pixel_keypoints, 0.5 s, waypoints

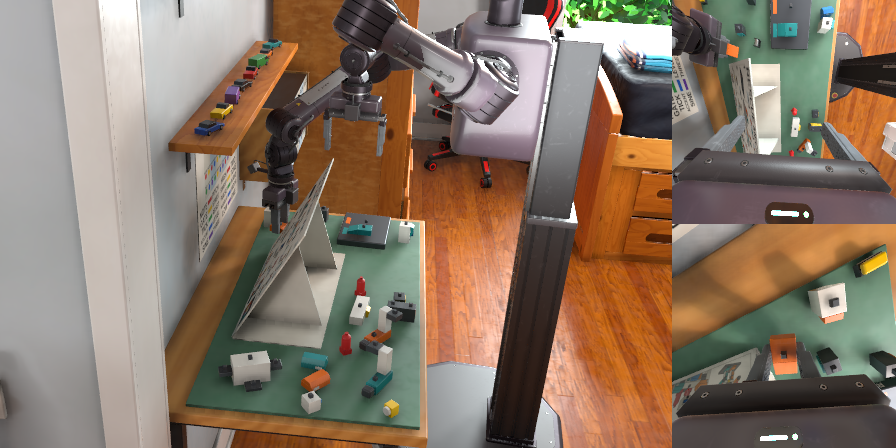R -148 4 2006, -5 89 45, 44 -38 81, 34. L 40 -176 1731, -4 89 45, 97 13 -18, 110. Base. Camera 954, 4 -89 -45

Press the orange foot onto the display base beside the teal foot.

R471415501462480507478475495 L519309500544389500489379500 B500500500
